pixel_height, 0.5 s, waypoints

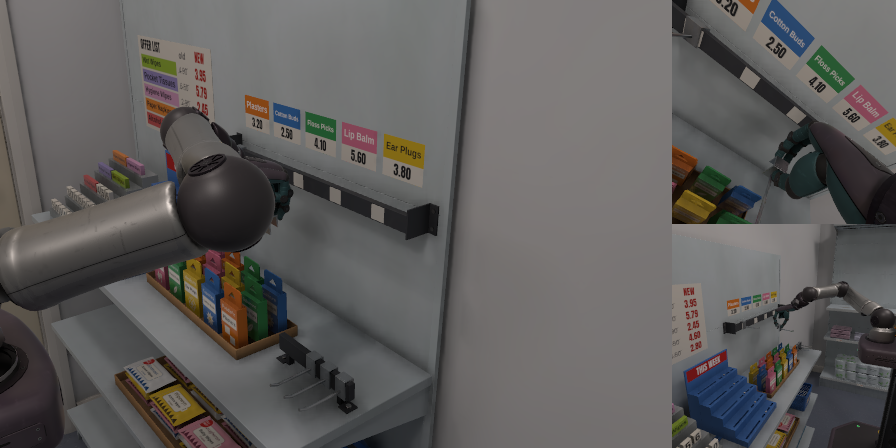R -114 407 1049, 18 97 14, 75 -23 62, 14, tips 15 31 124, 23 61 125, 6 60 126, -10 42 56, -22 42 51. Base. Camera 642, 0 37 93, 100 -1 0

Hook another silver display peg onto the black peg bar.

R255153319502500499486t501512496i500496499m500495497r500500500l500500500 B500500500
